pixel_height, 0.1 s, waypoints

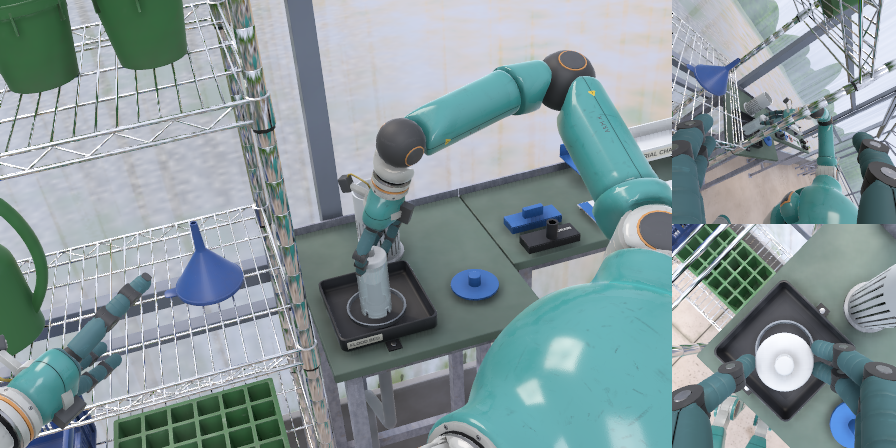R -33 734 995, -27 95 16, 48 -1 88, 52, tips 0 -35 145, 12 34 147, -12 34 147. L -311 527 630, 43 10 90, 56 -81 -17, 126, tips 0 75 145, 12 -74 147, -12 -74 147. Base. Camera 858, -7 55 83, 99 12 0

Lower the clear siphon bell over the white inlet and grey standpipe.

R369232156500499499533t500480500i500519500m500519500 L120323331500500501500 B500500500
